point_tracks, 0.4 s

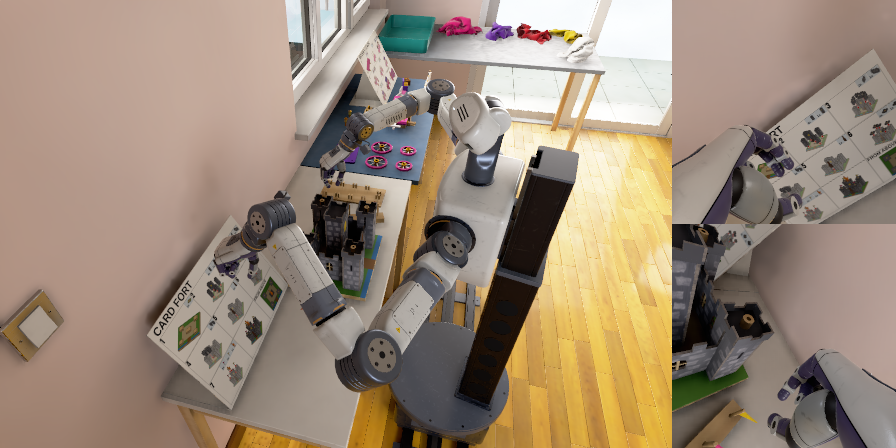R -11 -141 1538, 2 76 65, -95 22 -23, 8, tips 15 30 124, 15 63 126, 6 43 74, -10 40 66, -21 39 59. L -216 111 1004, 2 76 65, 96 16 -21, 27, tips 15 -26 124, 24 -68 125, 7 -68 125, -10 -40 66, -22 -39 59. Base. Camera 1060, -2 -76 -65
0: (331.0, 153.3, 1.459)
1: (335.7, 181.9, 1.541)
2: (328.1, 183.5, 1.535)
3: (0.015, 0.030, 0.124)
4: (0.015, 0.063, 0.126)
5: (0.006, 0.043, 0.074)
6: (-0.010, 0.040, 0.066)
7: (-0.021, 0.039, 0.059)
10: (231.5, 232.4, 0.926)
11: (250.1, 273.2, 0.999)
12: (231.3, 269.5, 1.009)
13: (0.015, -0.026, 0.124)
14: (0.024, -0.068, 0.125)
15: (0.007, -0.068, 0.125)
16: (-0.010, -0.040, 0.066)
17: (-0.022, -0.039, 0.059)
base: (0.000, 0.000, 0.000)

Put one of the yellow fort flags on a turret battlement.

0: (331.2, 163.8, 1.486)
1: (335.9, 191.4, 1.568)
2: (328.4, 193.1, 1.562)
4: (0.015, 0.063, 0.125)
10: (234.6, 246.7, 0.953)
11: (252.6, 285.3, 1.027)
12: (234.2, 281.6, 1.037)
15: (0.007, -0.067, 0.125)
16: (-0.010, -0.041, 0.065)
17: (-0.021, -0.039, 0.059)
